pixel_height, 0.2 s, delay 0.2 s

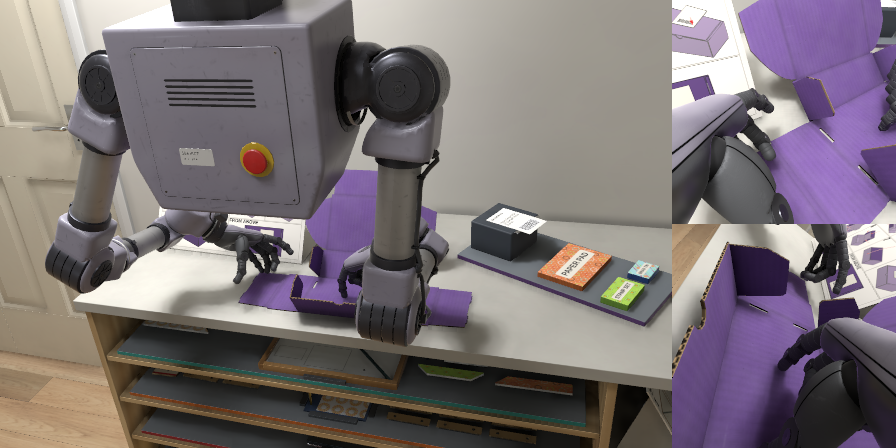R -11 812 1191, 0 100 2, -78 -1 63, 52, tips 15 1 124, 25 91 126, 5 44 75, -11 40 66, -27 37 59. L -228 780 1271, 41 80 -44, -58 -15 -80, 96, tips 15 38 107, 29 -132 105, 5 -83 119, -14 -77 116, -36 -83 111. Base. Camera 829, -4 47 88, 100 9 0

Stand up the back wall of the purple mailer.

R363304000501499500485t500525500i498483500m500500500r500500500l500501499 L273272040495502497500t500500500i500500500m500523491r502523492l505525501 B500500500
